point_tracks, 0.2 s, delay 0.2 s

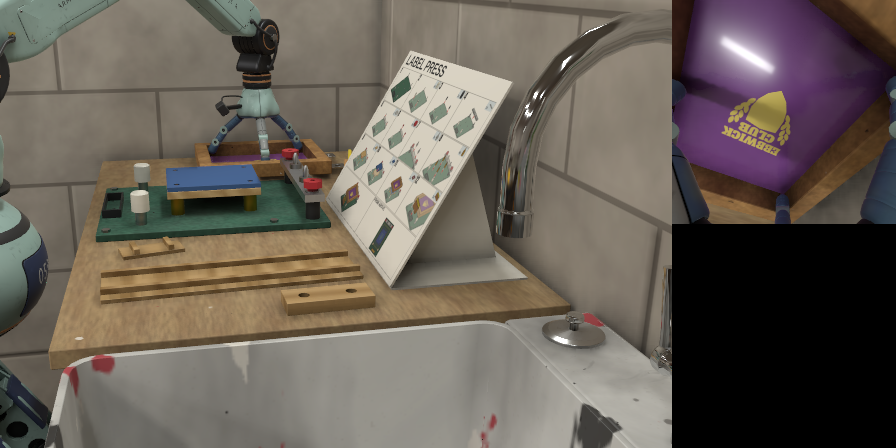R -163 -141 1665, 0 95 31, -22 -30 93, 142, tips 0 -103 131, 93 51 131, -93 51 132. Base. Camera 391, 1 -95 -30
0: (256.5, 100.3, 1.628)
1: (263.1, 165.6, 1.589)
2: (253.5, 148.7, 1.740)
3: (0.000, -0.103, 0.131)
4: (0.093, 0.051, 0.131)
5: (-0.093, 0.051, 0.132)
base: (0.000, 0.000, 0.000)

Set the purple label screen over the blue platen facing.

0: (253.8, 74.2, 1.598)
1: (260.5, 140.0, 1.559)
2: (250.9, 125.2, 1.710)
3: (0.000, -0.121, 0.116)
4: (0.099, 0.061, 0.123)
5: (-0.100, 0.062, 0.122)
